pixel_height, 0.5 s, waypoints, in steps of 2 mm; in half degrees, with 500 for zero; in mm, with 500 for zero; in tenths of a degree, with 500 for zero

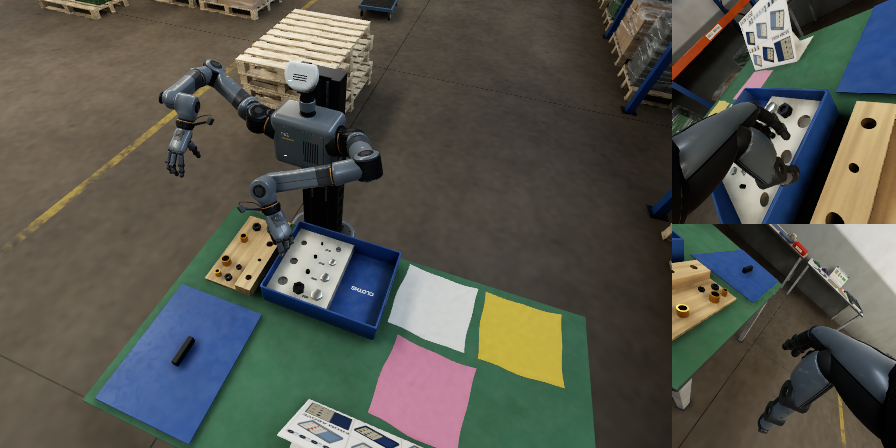R -542 925 1091, 0 100 0, -38 0 -92, 96, tips 17 -13 122, 29 106 123, 6 107 125, -18 107 121. L -168 1022 770, 0 100 0, -58 0 82, 26, tips 17 -17 123, 26 -75 125, 6 -44 75, -13 -40 67. Base. Camera 1985, 2 76 65, 100 -3 0

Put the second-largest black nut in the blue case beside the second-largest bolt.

R188163530 L256213475500511500501t500500500i501501500m500500500r500500499 B500500500
